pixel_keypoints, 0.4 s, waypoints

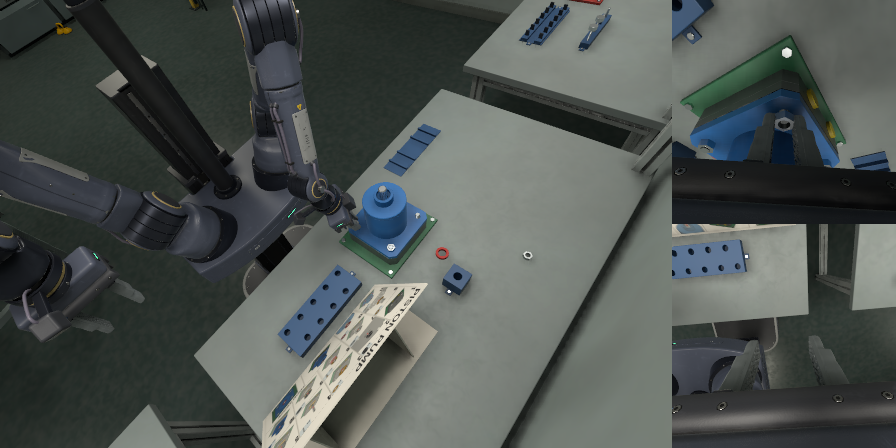R -346 138 527, 20 50 84, -65 71 -27, 50. L 50 -4 899, 51 37 78, -24 -81 54, 18. Base. Camera 1649, -19 -50 -84

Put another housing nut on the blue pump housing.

R216588500302602500266653500 L495470501515485506520509497 B500500500
